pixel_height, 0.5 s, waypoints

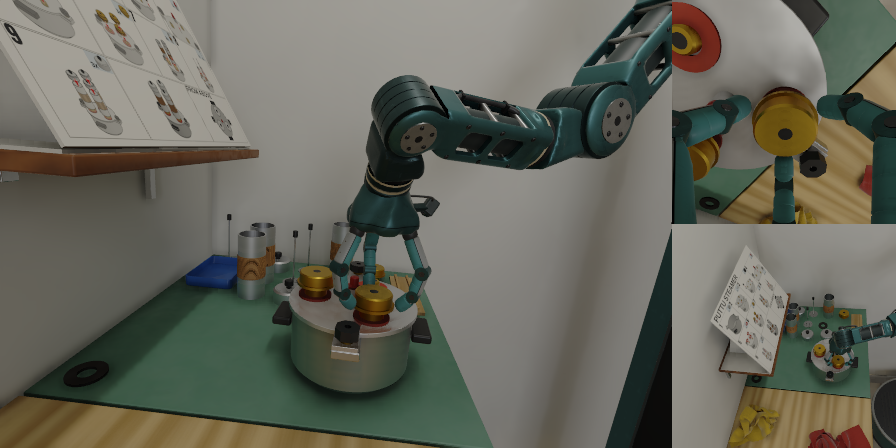R 68 198 446, 0 100 0, 6 0 -100, 63, tips 0 -40 152, 34 20 152, -35 20 152. Base. Camera 341, 2 22 97, 100 -7 0

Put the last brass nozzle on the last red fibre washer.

R375272173t500500500i500500500m501500500 B501500500
